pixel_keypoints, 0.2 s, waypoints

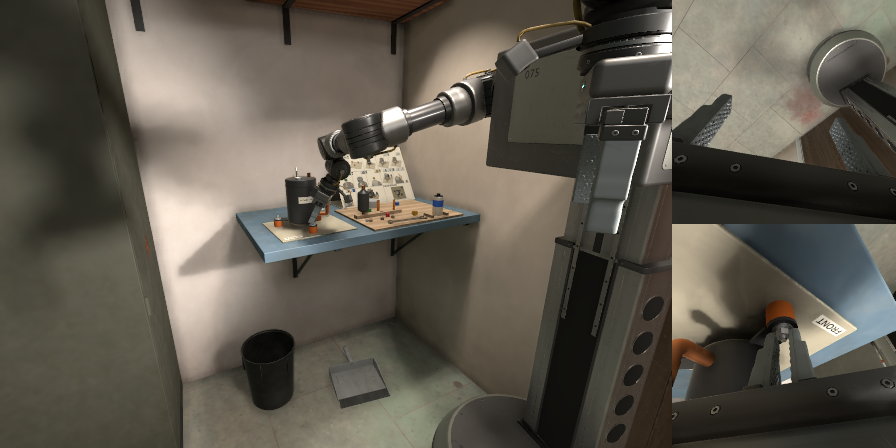R -83 -16 1123, -43 84 33, -17 28 -94, 13. L 249 -20 304, 2 96 29, 53 -26 81, 110. Base. Camera 356, -3 -96 -28

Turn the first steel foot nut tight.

R489449491477491494475493506 L783265501 B500500500
